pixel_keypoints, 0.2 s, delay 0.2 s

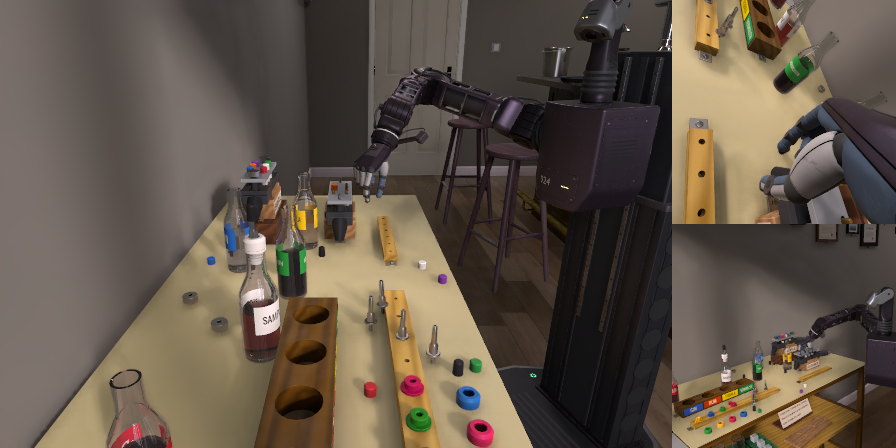R 86 -65 1068, -1 93 36, -66 26 -70, 17, tips 13 19 105, 13 60 106, 5 36 62, -9 34 56, -18 33 50. Base. Camera 1245, -1 -94 -35

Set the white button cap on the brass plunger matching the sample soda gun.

R568420453571494457559503452t500500500i500500500m500500500r500500499l500500500 B500500500
